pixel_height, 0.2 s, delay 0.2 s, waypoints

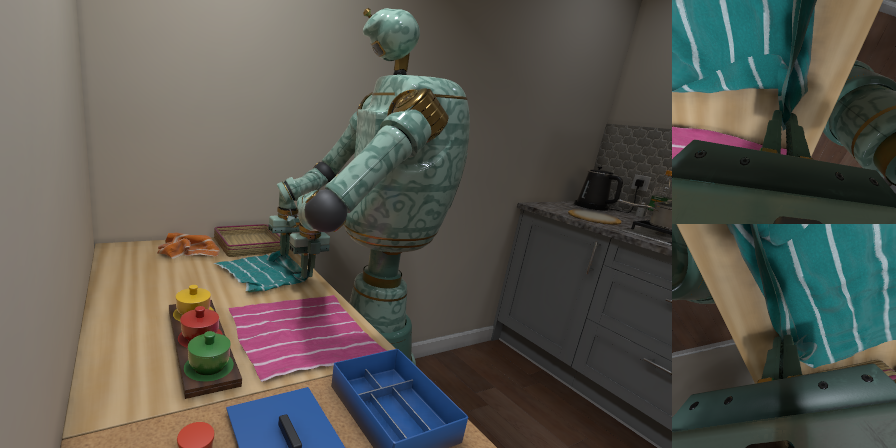R -125 489 1280, -1 100 0, -89 -1 -45, 2. L -38 489 1119, 0 100 1, 89 -1 45, 8. Base. Camera 537, 3 28 96, 99 -10 0

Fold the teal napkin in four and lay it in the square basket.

R288254031500500500498 L311276031500500500492 B500500501
